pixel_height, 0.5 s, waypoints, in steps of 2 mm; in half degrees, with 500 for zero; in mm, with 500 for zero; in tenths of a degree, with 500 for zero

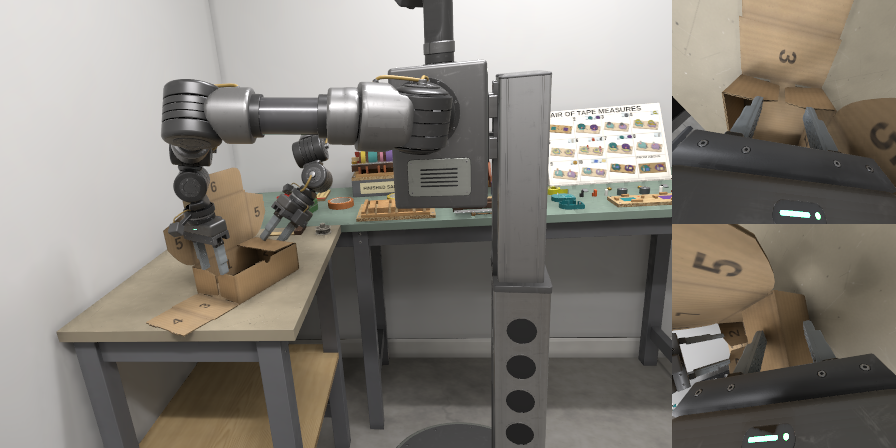R -216 410 1234, -67 72 -18, 45 59 67, 53. L -330 403 1050, 4 100 8, -80 -2 60, 57. Base. Camera 1365, -3 30 95, 100 10 0

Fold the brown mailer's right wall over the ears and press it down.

R268254456567502456500 L214271474500500498501 B500500500
